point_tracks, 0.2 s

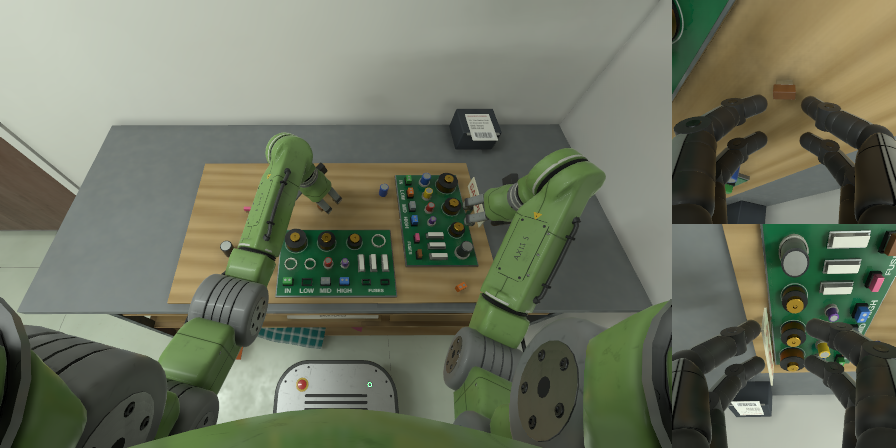R 340 -22 703, 0 17 99, -100 0 0, 37, tips 18 -27 146, 18 26 146, -18 26 147, -18 -26 147. L -32 -71 840, 24 26 93, -69 -62 36, 28, tips 18 22 147, 18 -22 147, -18 -23 146, -18 23 147. Base. Head 0 60. Camera 745, 0 -50 -87
0: (512.0, 201.1, 0.585)
1: (494.5, 213.6, 0.703)
2: (469.8, 213.7, 0.703)
3: (0.018, -0.027, 0.146)
4: (0.018, 0.026, 0.146)
5: (-0.018, 0.026, 0.147)
6: (-0.018, -0.026, 0.147)
10: (309.4, 180.2, 0.728)
11: (317.6, 192.2, 0.848)
12: (329.4, 202.5, 0.831)
13: (0.018, 0.022, 0.147)
14: (0.018, -0.022, 0.147)
15: (-0.018, -0.023, 0.146)
16: (-0.018, 0.023, 0.147)
base: (0.000, 0.000, 0.000)
head: (0.002, 1.049)

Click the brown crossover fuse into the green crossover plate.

10: (309.7, 183.1, 0.737)
11: (318.8, 195.5, 0.856)
12: (328.3, 203.7, 0.842)
13: (0.018, 0.016, 0.147)
14: (0.018, -0.017, 0.147)
15: (-0.018, -0.018, 0.146)
16: (-0.018, 0.018, 0.147)
